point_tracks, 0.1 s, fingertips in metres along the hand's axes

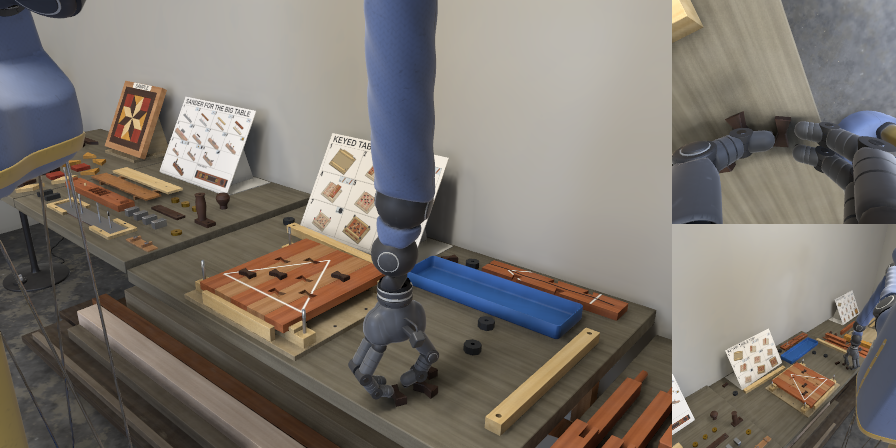R 106 291 1136, 4 92 38, -93 17 -31, 22, tips 0 -23 159, 15 21 160, -15 21 161. Base. Camera 724, -2 -93 -37
0: (394.0, 328.0, 1.091)
1: (404.8, 383.0, 1.143)
2: (383.7, 388.8, 1.130)
3 thumb: (0.000, -0.023, 0.159)
4 index: (0.015, 0.021, 0.160)
5 middle: (-0.015, 0.021, 0.161)
base: (0.000, 0.000, 0.000)

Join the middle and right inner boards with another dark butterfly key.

0: (395.1, 334.5, 1.097)
1: (404.2, 389.8, 1.147)
2: (385.6, 394.6, 1.136)
3 thumb: (0.000, -0.019, 0.159)
4 index: (0.015, 0.017, 0.160)
5 middle: (-0.015, 0.016, 0.161)
